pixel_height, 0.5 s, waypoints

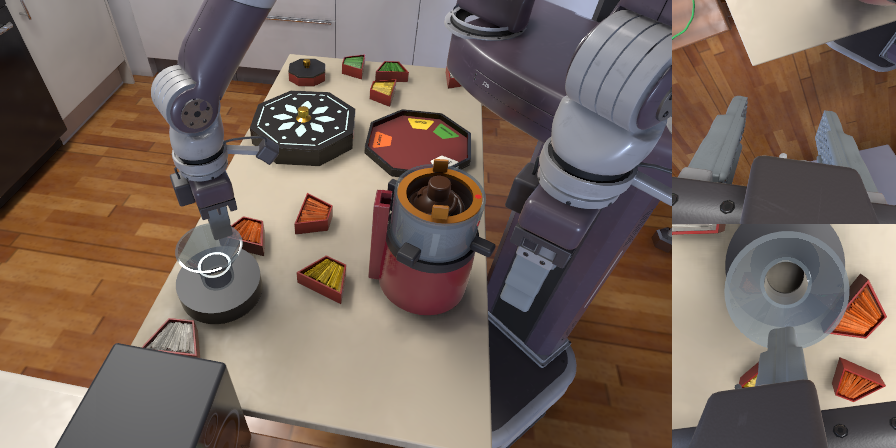R -175 528 492, 1 100 0, -42 0 91, 0. L 199 386 297, 0 100 0, 63 0 77, 58. Base. Camera 678, 0 72 69, 100 0 0

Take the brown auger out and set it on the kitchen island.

R207240126 L531273292 B500500500
